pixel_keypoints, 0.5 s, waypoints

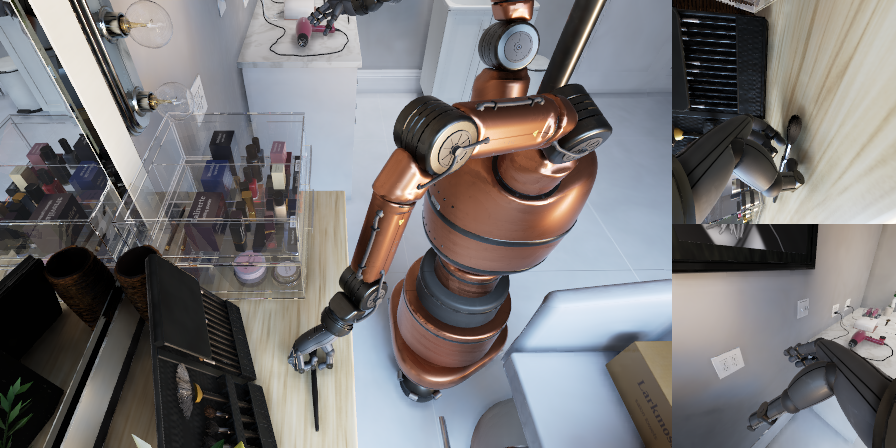R -49 -557 1092, -72 66 23, -44 -69 58, 81, tips 13 -10 103, 18 89 104, 3 90 105, -11 90 102. L -47 297 783, 5 95 29, 100 -7 6, 12, tips 14 -22 91, 14 -57 92, 5 -37 63, -8 -34 56. Camera 779, 1 -68 -74

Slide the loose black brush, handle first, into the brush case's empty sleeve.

R513153500 L472640501482717500470719501t500495500i501510500m500500500r500500500
